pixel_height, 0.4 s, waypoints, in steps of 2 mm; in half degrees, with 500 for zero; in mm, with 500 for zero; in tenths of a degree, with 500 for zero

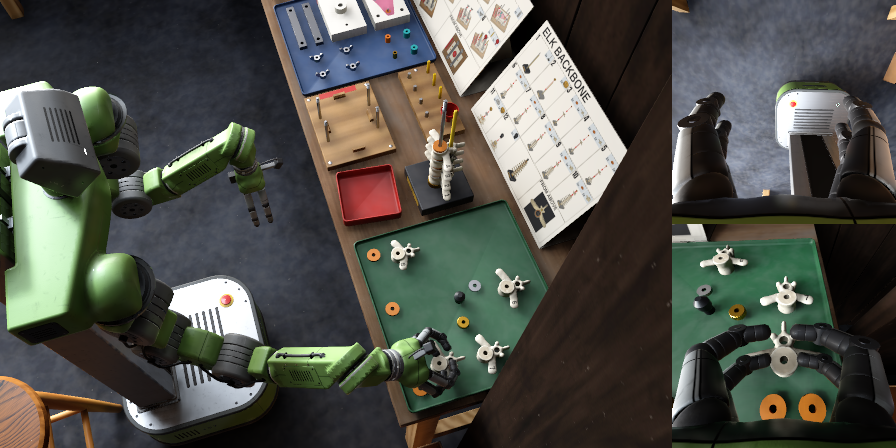R 141 1333 382, 77 60 22, 28 0 -96, 18, tips 18 -20 129, 18 14 128, -18 22 130, -18 -22 130. L -314 1481 876, 0 100 0, 28 0 -96, 126, tips 18 74 147, 18 -74 147, -18 -74 147, -18 74 147. Base. Camera 2196, -6 88 47, 100 7 0

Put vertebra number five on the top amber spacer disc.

R450336466500500500499t500500500i500500500m500493497r500507498 L256196358 B500500500
